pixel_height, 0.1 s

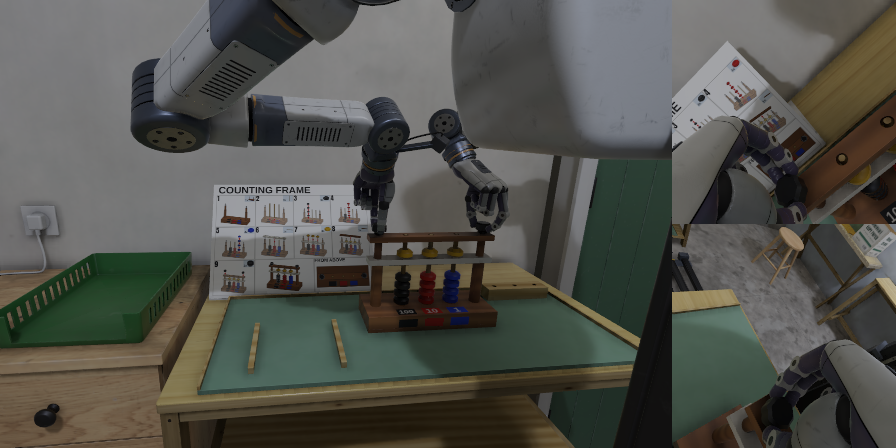R 319 186 752, 0 100 0, 64 0 -77, 23, tips 14 27 124, 24 65 125, 6 65 125, -10 41 64, -21 39 58. L 93 185 725, 0 100 0, 0 0 -100, 23, tips 16 -26 124, 24 -64 125, 6 -65 125, -10 -40 65, -21 -39 58. Base. Camera 411, 0 25 97, 100 -2 0

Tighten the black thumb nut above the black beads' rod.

R482223225500557500485t502515496i499490498m499491497r500500497l501500498 L378224226500557499484t501483495i499508498m499507497r500500497l501499497 B500500500
